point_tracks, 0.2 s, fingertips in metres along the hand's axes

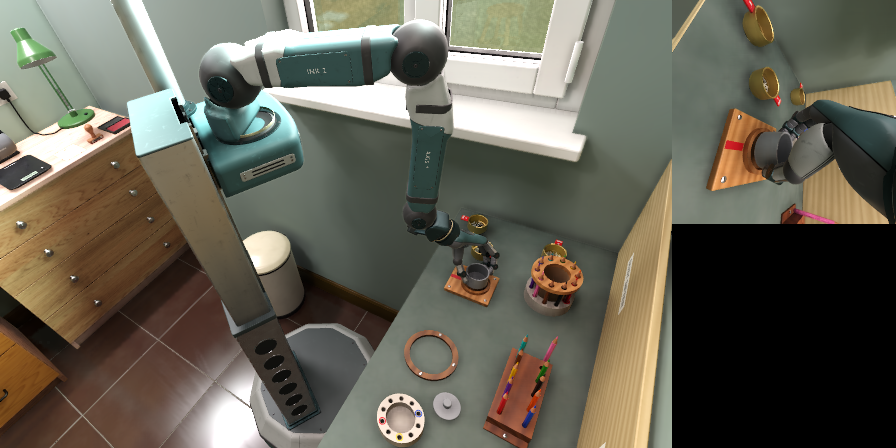R 352 122 962, 31 92 25, 91 -36 19, 48, tips 16 13 124, 21 77 125, 4 76 125. Base. Camera 850, -13 -71 -69
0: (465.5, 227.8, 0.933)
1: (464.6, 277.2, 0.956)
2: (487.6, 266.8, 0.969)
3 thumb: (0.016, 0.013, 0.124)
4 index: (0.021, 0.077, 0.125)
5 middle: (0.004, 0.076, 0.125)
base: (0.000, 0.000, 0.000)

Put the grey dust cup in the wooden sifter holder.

0: (465.2, 229.9, 0.938)
1: (466.8, 277.8, 0.962)
2: (484.8, 269.6, 0.972)
3 thumb: (0.016, 0.027, 0.123)
4 index: (0.021, 0.068, 0.124)
5 middle: (0.004, 0.070, 0.124)
